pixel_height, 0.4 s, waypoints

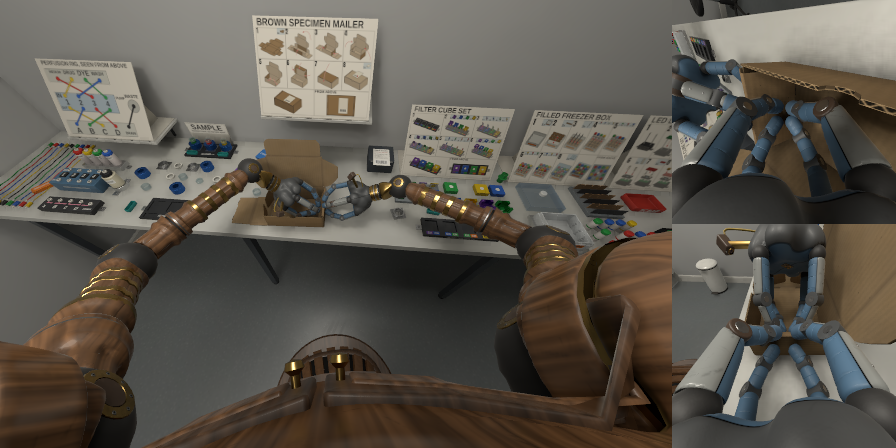R -34 687 561, -91 41 5, 32 64 70, 25, tips 0 -17 176, 22 5 179, -3 27 180, -27 4 179. L -86 722 572, 73 68 -3, -51 52 -68, 14, tips 0 17 179, 18 3 179, -2 -17 179, -17 0 179. Base. Head -8 56. Camera 764, 0 83 56, 100 0 0

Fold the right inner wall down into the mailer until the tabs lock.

R323204075500500519496t500494502i499499499m508489496r505492500 L319210029500500501507t500500499i518493507m502493504r500500500 B500500500
